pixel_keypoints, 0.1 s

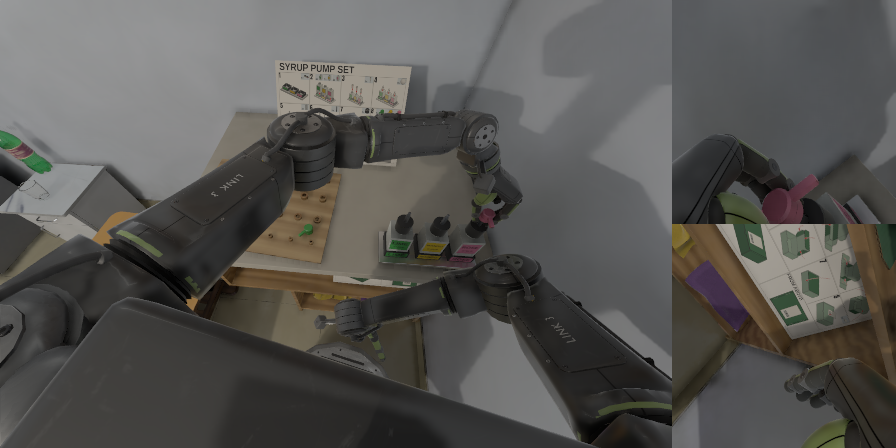R 135 309 679, 44 83 35, 29 -50 82, 96, tips 15 -12 123, 21 106 124, 4 106 125, -13 107 122, -28 104 102. L 333 -14 559, 1 61 79, -98 -15 12, 7, tips 16 -34 124, 24 -57 125, 6 -55 124, -10 -42 57, -22 -41 52. Base. Head 16 56. Camera 1424, 0 -55 -83

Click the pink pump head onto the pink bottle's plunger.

R530619500545695500550640500t500500500i500500500r500500500 L674430501641488500649491501t500497499i500503499m500500500r500500501l500500501 B500500500 E501500
